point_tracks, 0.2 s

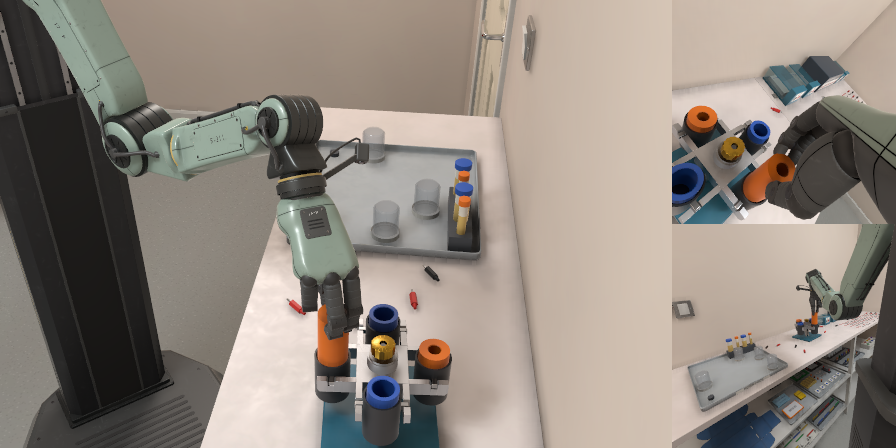R -3 119 998, 2 82 57, 29 54 -79, 32, tips 20 31 148, 31 81 149, 8 82 149, -13 51 68. Base. Camera 883, 0 -81 -58
0: (330.8, 238.9, 0.930)
1: (327.2, 298.5, 1.018)
2: (338.0, 322.7, 0.977)
3: (0.020, 0.031, 0.148)
4: (0.031, 0.081, 0.149)
5: (0.008, 0.082, 0.149)
6: (-0.013, 0.051, 0.068)
base: (0.000, 0.000, 0.000)

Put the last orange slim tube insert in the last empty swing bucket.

0: (330.5, 263.9, 0.953)
1: (328.2, 323.6, 1.035)
2: (335.0, 339.8, 1.009)
3: (0.025, 0.075, 0.129)
4: (0.028, 0.059, 0.142)
5: (0.007, 0.059, 0.140)
